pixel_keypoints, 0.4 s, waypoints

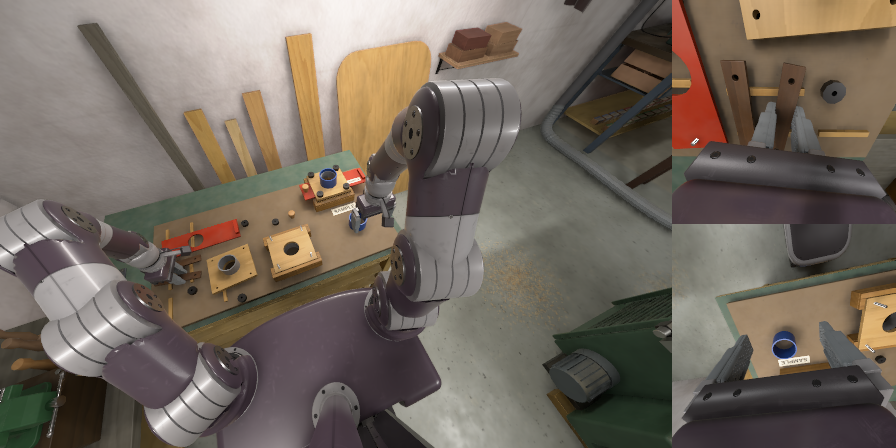R 107 -5 692, 0 54 84, -93 31 -20, 94. L -526 178 755, 0 54 84, 21 82 -53, 25. Base. Camera 1612, 0 -54 -84

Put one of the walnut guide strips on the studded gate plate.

R539459500 L318545437342573454343564438 B500500500
